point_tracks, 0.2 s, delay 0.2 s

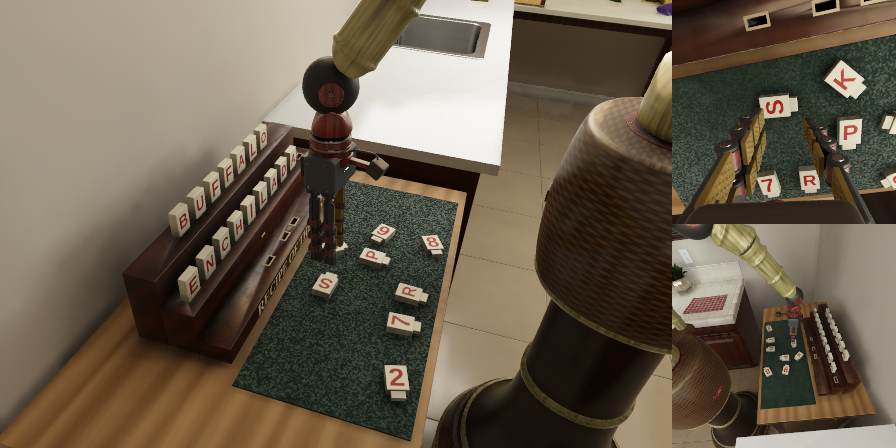R -9 34 869, -1 84 55, 43 -49 76, 43. Camera 645, 5 -80 -60
0: (329.9, 181.6, 0.803)
1: (321.8, 252.3, 0.845)
2: (337.6, 233.3, 0.893)

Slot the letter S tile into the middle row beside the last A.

0: (321.2, 198.8, 0.781)
1: (331.1, 264.8, 0.840)
2: (321.2, 239.8, 0.885)
